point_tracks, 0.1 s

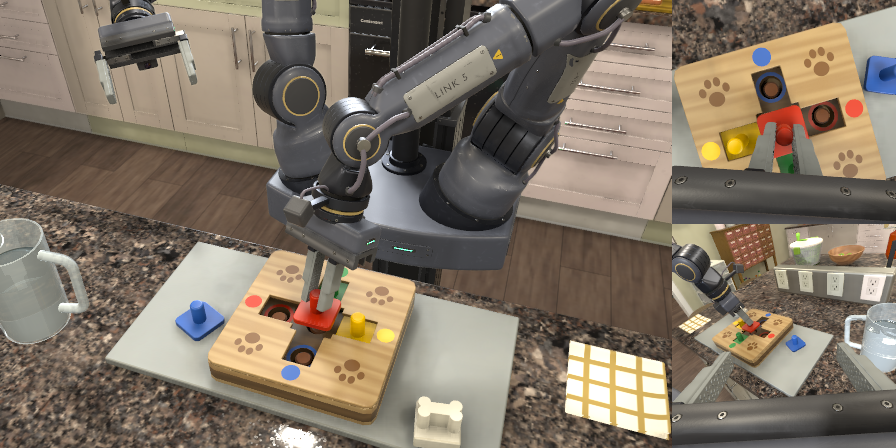R -275 -208 902, 33 82 -47, -94 28 -18, 110. L -24 94 788, -21 89 40, -76 -40 51, 17. Camera 662, -1 -78 -63
0: (136.0, 29.1, 0.958)
1: (193.5, 72.8, 0.914)
2: (106.3, 93.7, 0.890)
10: (335.7, 212.0, 0.740)
11: (306.2, 288.6, 0.797)
12: (327.3, 301.6, 0.779)

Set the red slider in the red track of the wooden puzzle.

0: (135.9, 29.2, 0.958)
1: (193.5, 72.8, 0.914)
2: (106.3, 93.7, 0.890)
10: (335.6, 212.7, 0.741)
11: (310.7, 292.0, 0.794)
12: (322.3, 299.2, 0.784)
